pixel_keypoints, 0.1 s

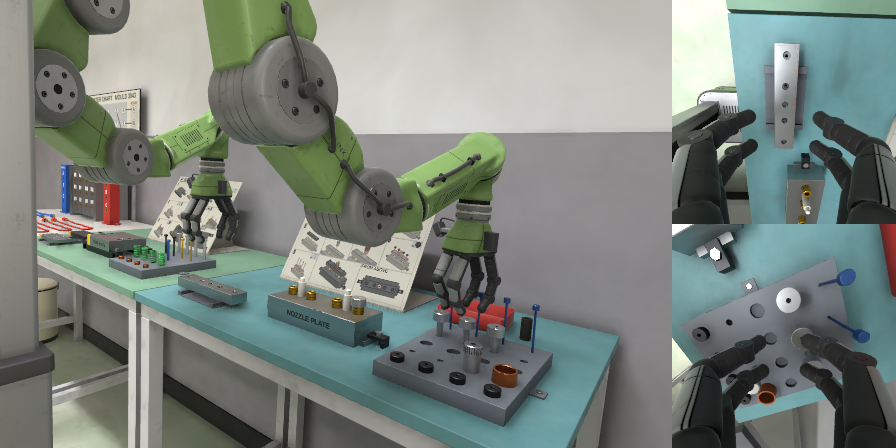R 227 141 775, -7 99 12, 86 0 52, 36, tips 18 -26 146, 18 26 147, -18 26 147, -18 -25 146. L -302 28 1053, -6 99 12, 62 -6 78, 60, tips 18 38 147, 18 -38 147, -18 -38 147, -18 38 147. Base. Camera 299, 6 -99 -12

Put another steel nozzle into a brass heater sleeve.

R662522474644626479666622470t500500500m500500500r500500500 L376441500389514503359518497t500500500i500500501m500500501r500500501
